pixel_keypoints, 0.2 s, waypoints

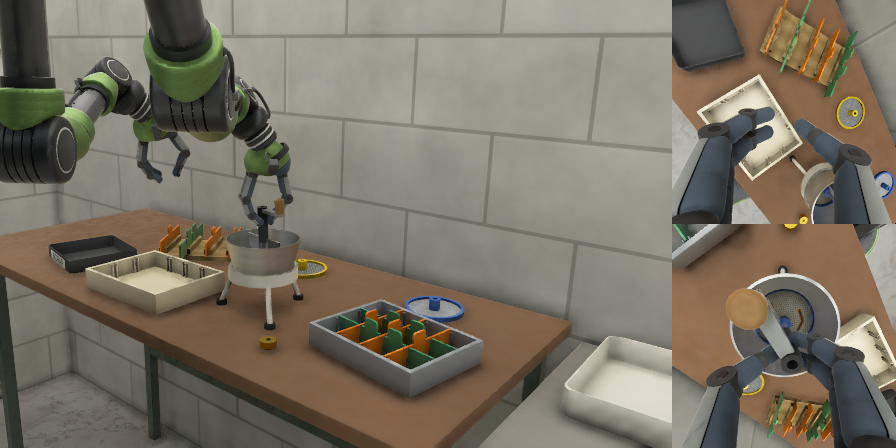R -140 -13 1246, -6 97 24, -94 2 -33, 6, tips 0 -9 144, 12 14 146, -12 13 146. L -373 -114 1378, 5 80 59, 95 -21 22, 22, tips 0 20 145, 12 -19 146, -12 -19 146. Base. Camera 497, 3 -97 -25

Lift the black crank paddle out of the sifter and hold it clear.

R431373493433464493424464494t500529481i500475487m500474487 L319348500339419500323424501t500500500i500500500m500500500 B500500500
